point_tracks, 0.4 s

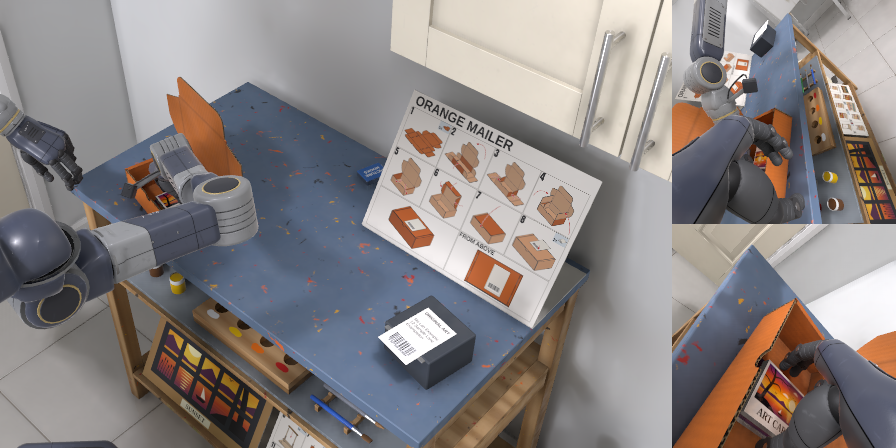R -335 -58 1874, 22 60 77, -58 -55 60, 80, tips 15 -1 124, 24 94 125, 6 94 125, -10 41 62, -22 40 58. L -545 -88 1753, 17 59 79, -91 -23 36, 40, tips 15 -20 124, 23 -74 125, 6 -75 125, -10 -40 66, -21 -39 60. Base. Camera 2039, 0 -74 -68
0: (154.8, 158.2, 1.782)
1: (187.9, 208.3, 1.844)
2: (165.4, 183.0, 1.904)
3: (0.015, -0.001, 0.124)
4: (0.024, 0.094, 0.125)
5: (0.006, 0.094, 0.125)
6: (-0.010, 0.041, 0.062)
7: (-0.022, 0.040, 0.058)
10: (32.6, 137.8, 1.659)
11: (47.1, 175.4, 1.764)
12: (71.1, 181.6, 1.743)
13: (0.015, -0.020, 0.124)
14: (0.023, -0.074, 0.125)
15: (0.006, -0.075, 0.125)
16: (-0.010, -0.040, 0.066)
17: (-0.021, -0.039, 0.060)
base: (0.000, 0.000, 0.000)

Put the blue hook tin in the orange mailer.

0: (152.8, 149.8, 1.766)
1: (186.3, 200.7, 1.828)
2: (163.6, 175.3, 1.889)
5: (0.006, 0.095, 0.126)
6: (-0.010, 0.041, 0.065)
7: (-0.021, 0.039, 0.059)
10: (32.6, 138.0, 1.659)
11: (47.2, 175.4, 1.764)
12: (71.1, 181.7, 1.742)
13: (0.015, -0.019, 0.124)
14: (0.024, -0.073, 0.126)
16: (-0.010, -0.040, 0.067)
